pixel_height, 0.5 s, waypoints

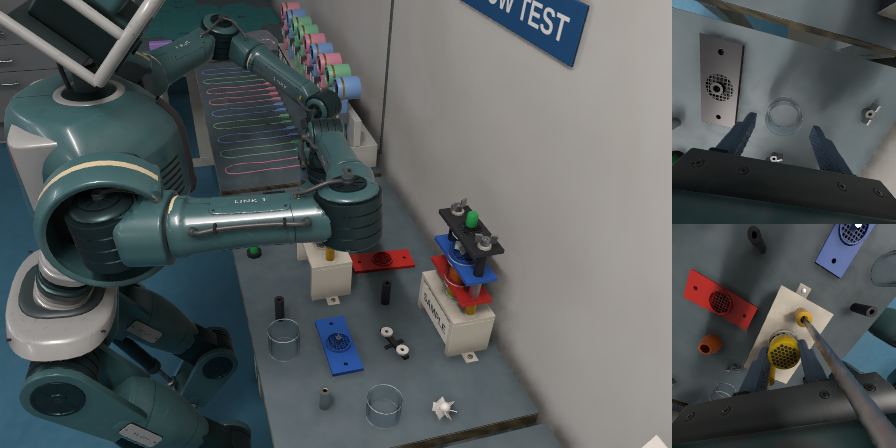R -5 675 920, 0 100 1, -56 0 -83, 38. L -12 733 1174, 0 100 0, 96 0 26, 74. Base. Camera 790, 2 58 81, 100 -3 0

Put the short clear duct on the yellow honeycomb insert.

R323230116500500500494 L321197027 B500500500
